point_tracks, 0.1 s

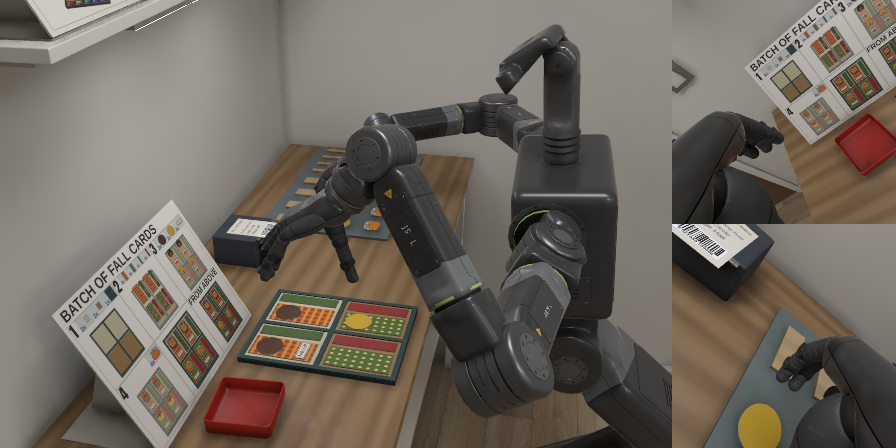R 7 -53 1910, 2 88 47, -96 -10 24, 62, tips 15 9 124, 24 85 125, 7 85 125, -10 40 66, -21 39 59. L -34 65 1071, 3 88 47, 96 10 -25, 96, tips 15 12 123, 21 -106 124, 4 -106 125, -13 -107 122, -28 -104 102. Base. Camera 1725, -3 -88 -47
0: (336.8, 158.4, 1.854)
1: (353.5, 203.7, 1.900)
2: (322.4, 200.6, 1.920)
3: (0.015, 0.009, 0.124)
4: (0.024, 0.085, 0.125)
5: (0.007, 0.085, 0.125)
6: (-0.010, 0.040, 0.066)
7: (-0.021, 0.039, 0.059)
10: (306.9, 192.9, 1.014)
11: (350.3, 273.9, 1.056)
12: (272.2, 264.5, 1.085)
13: (0.015, 0.012, 0.123)
14: (0.021, -0.106, 0.124)
15: (0.004, -0.106, 0.125)
16: (-0.013, -0.107, 0.122)
17: (-0.028, -0.104, 0.102)
base: (0.000, 0.000, 0.000)

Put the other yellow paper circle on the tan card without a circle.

0: (338.0, 156.6, 1.866)
1: (354.4, 201.7, 1.913)
2: (323.3, 198.4, 1.933)
3: (0.015, 0.008, 0.124)
5: (0.006, 0.086, 0.125)
6: (-0.009, 0.040, 0.065)
7: (-0.021, 0.040, 0.058)
10: (306.7, 193.0, 1.014)
11: (350.2, 273.9, 1.056)
12: (272.1, 264.6, 1.085)
